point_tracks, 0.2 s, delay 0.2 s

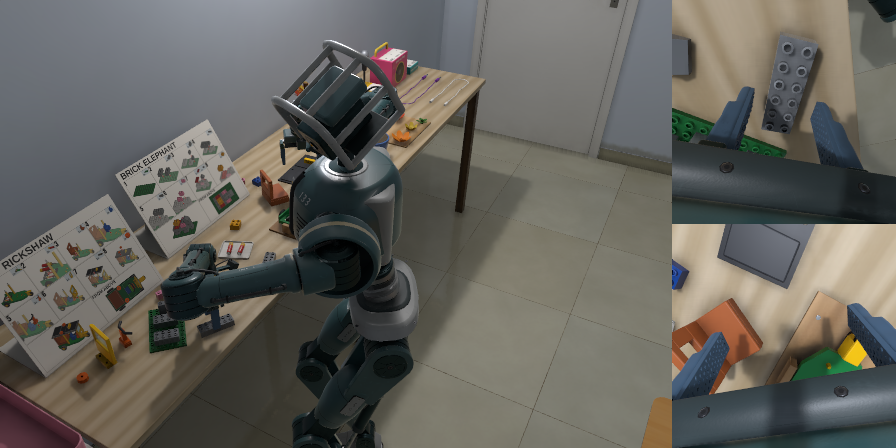R -122 -227 2125, -2 69 72, 99 -11 12, 110. L -331 250 1630, 1 82 57, 49 49 -72, 54. Base. Camera 1194, -2 -81 -59
0: (299.3, 130.5, 2.038)
1: (281.5, 159.7, 2.117)
2: (318.6, 156.3, 2.133)
10: (205.2, 282.2, 1.561)
11: (216.1, 324.9, 1.603)
12: (206.5, 308.3, 1.656)
base: (0.000, 0.000, 0.000)

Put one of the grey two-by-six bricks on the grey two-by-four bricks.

0: (320.2, 124.5, 2.101)
1: (304.2, 150.1, 2.197)
2: (340.1, 151.3, 2.185)
